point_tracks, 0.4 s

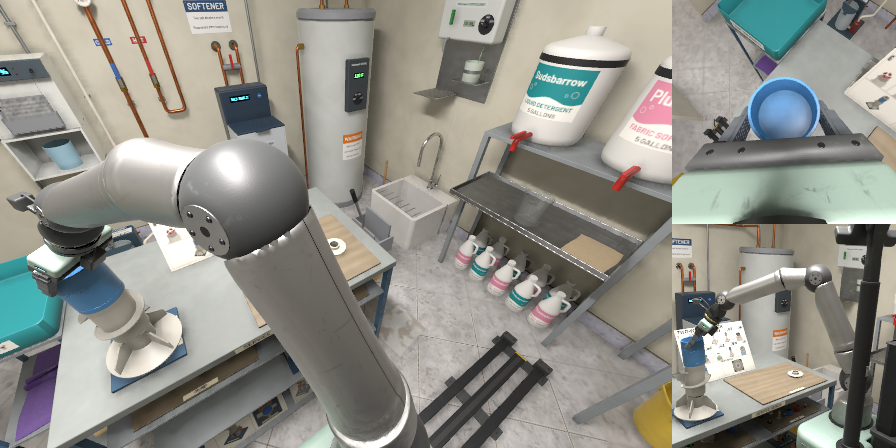R -522 93 533, -59 53 61, 21 -63 75, 88. Base. Camera 736, 0 -76 -65
0: (72.9, 240.1, 0.460)
1: (45.9, 291.9, 0.493)
2: (97.3, 250.4, 0.574)
base: (0.000, 0.000, 0.000)

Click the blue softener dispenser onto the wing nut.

0: (84.4, 246.0, 0.466)
1: (53.6, 291.7, 0.499)
2: (99.4, 254.1, 0.573)
